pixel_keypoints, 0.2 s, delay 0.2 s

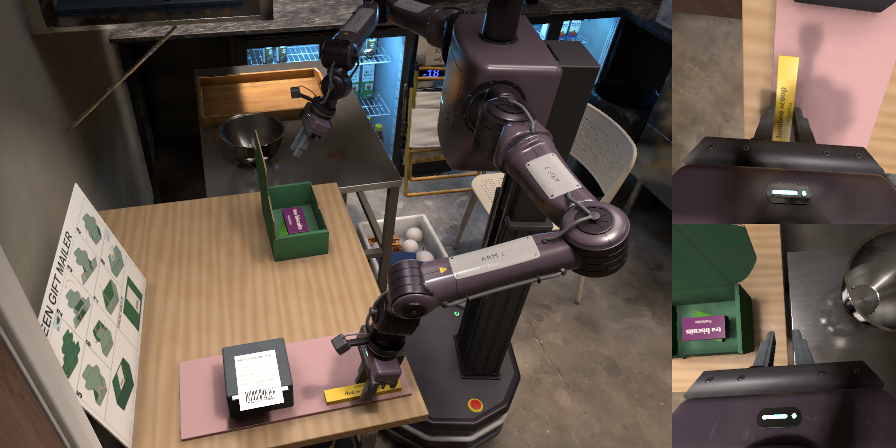R -106 -203 1503, -52 72 45, -25 -64 73, 24. L 54 313 1059, -23 77 60, -23 -64 73, 25. Base. Camera 955, 3 -76 -65

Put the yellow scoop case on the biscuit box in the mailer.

R482335500 L544679497525726495530751500 B500500500
